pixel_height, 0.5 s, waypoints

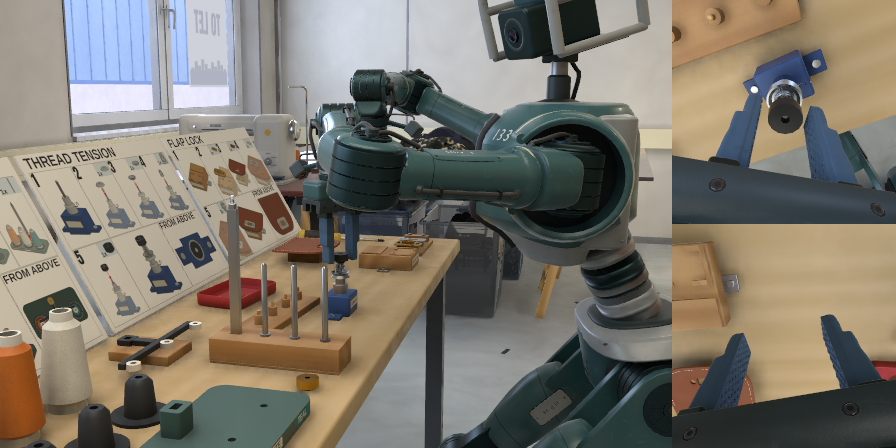R 62 204 1410, 0 100 0, -13 0 -99, 58. L 4 260 1196, 1 100 0, 80 -1 60, 35. Base. Camera 358, 0 17 98, 100 1 0

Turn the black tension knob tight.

R369199154 L339253097499380500500 B500500500
